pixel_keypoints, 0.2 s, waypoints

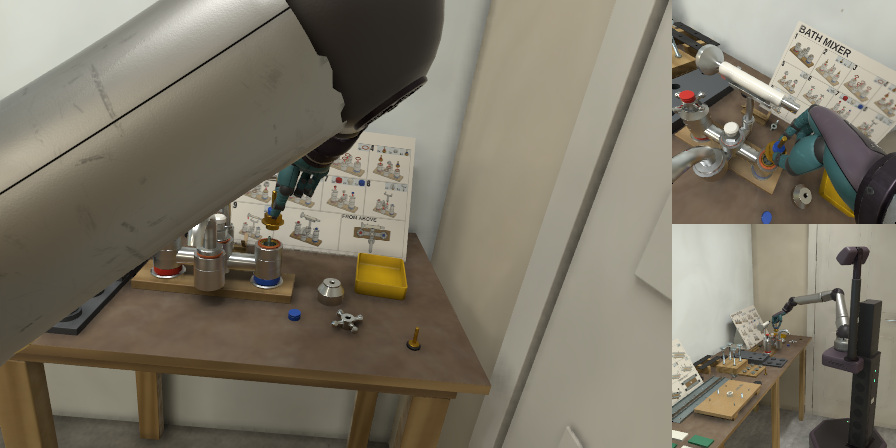R -104 -29 705, -42 85 33, -13 -41 90, 7, tips 15 30 124, 15 60 126, 7 45 64, -10 43 57, -21 42 52. Base. Camera 407, 12 -92 -36

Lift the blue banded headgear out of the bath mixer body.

R487394542460486544459479534t502512497i502489496m500500500r500500499l500500500
